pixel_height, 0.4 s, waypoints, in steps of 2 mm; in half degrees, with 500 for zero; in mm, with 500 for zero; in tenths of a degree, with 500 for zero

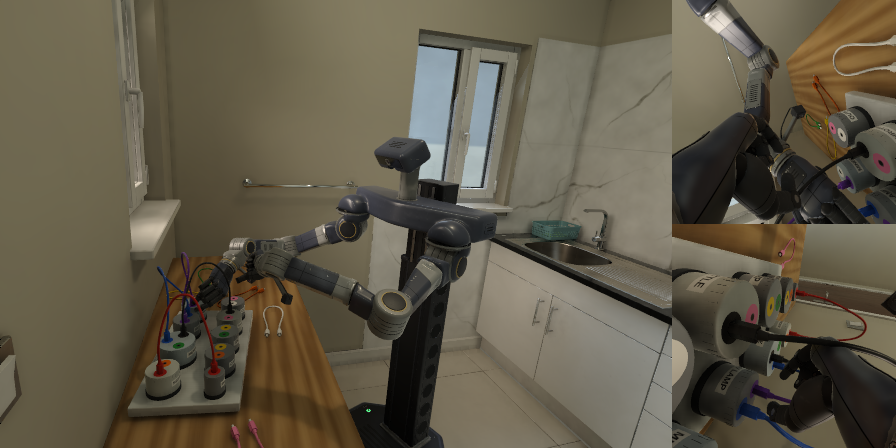R -382 548 1024, -74 55 -39, 46 0 -89, 19, tips 15 23 125, 15 71 126, 7 44 74, -10 41 65, -21 39 60. L -254 464 1057, -83 47 28, -32 0 -95, 15, tips 17 -25 107, 17 -68 108, 7 -44 74, -10 -40 66, -21 -39 59. Base. Camera 1504, 2 26 97, 100 -6 0

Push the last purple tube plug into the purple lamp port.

R196304477500500500499t500500500i500500500m500500500r500500500l501500500 L242275520500500500501t500501500i500500500m500500500r500500500l500500499 B500500500
